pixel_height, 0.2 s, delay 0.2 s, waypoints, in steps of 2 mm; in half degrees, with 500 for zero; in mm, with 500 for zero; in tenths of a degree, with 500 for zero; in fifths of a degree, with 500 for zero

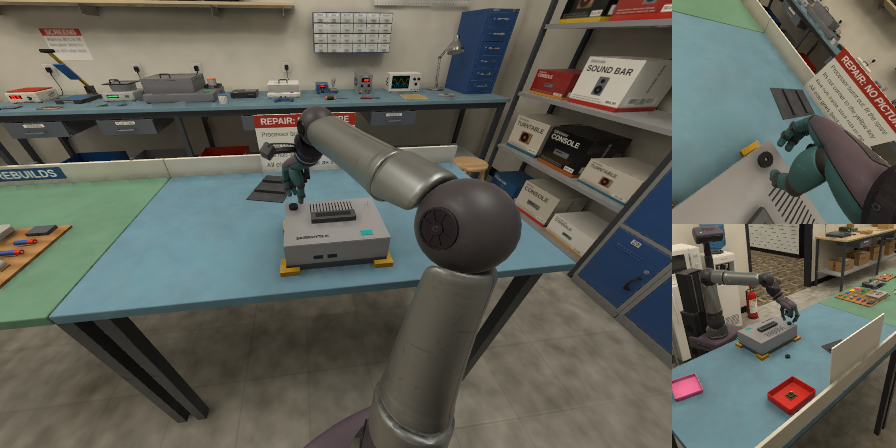R -110 353 597, 1 100 -1, -55 1 84, 36, tips 15 21 124, 24 72 125, 6 73 125, -10 41 62, -22 40 56. Base. Head -24 37. Camera 1342, 0 60 80, 100 0 0

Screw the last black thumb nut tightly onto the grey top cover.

R311188491501517500501t500500500i500501500m500500500r500500502l501500502 B500500500
